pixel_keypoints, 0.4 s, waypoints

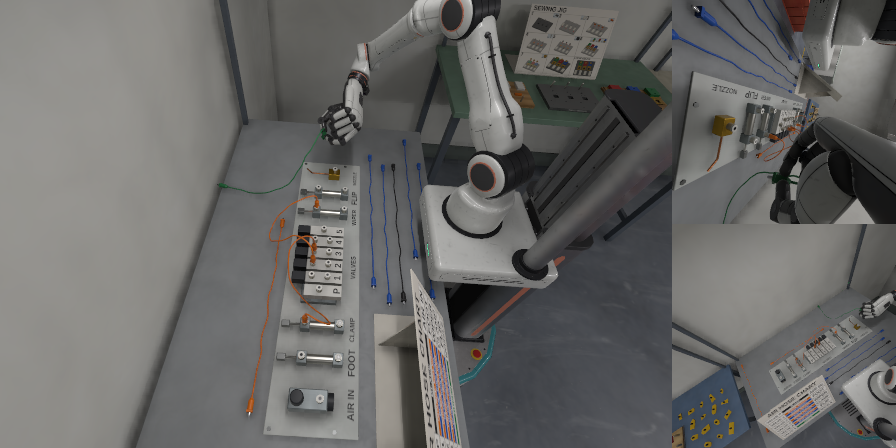R -45 -288 1110, -83 53 19, 42 82 -39, 0, tips 24 50 155, 28 77 157, 9 64 89, -14 60 80, -31 60 72. Base. Camera 903, 6 -59 -80

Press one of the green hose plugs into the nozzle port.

R525368550495397549498403546t503515493i502486492m500499501r500500500l501499501 B500500500
